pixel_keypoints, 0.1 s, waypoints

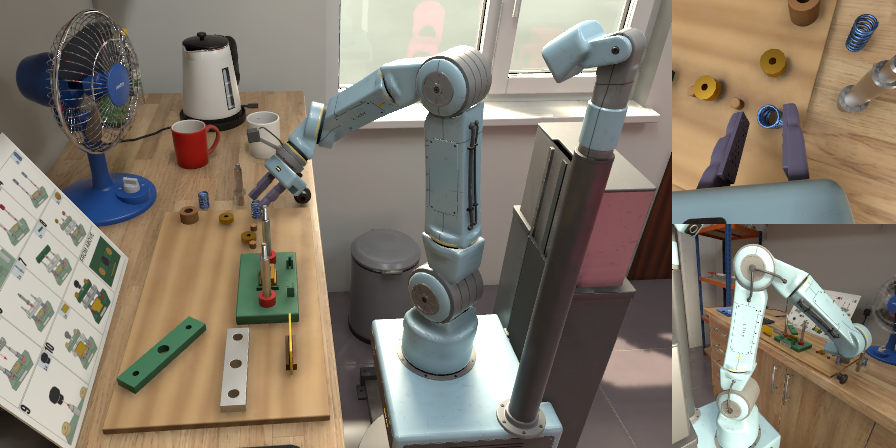R -162 -60 1207, -69 73 2, -49 -48 72, 34. Base. Camera 664, 1 -84 -54

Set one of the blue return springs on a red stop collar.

R459401503424474503414456503 B500500500
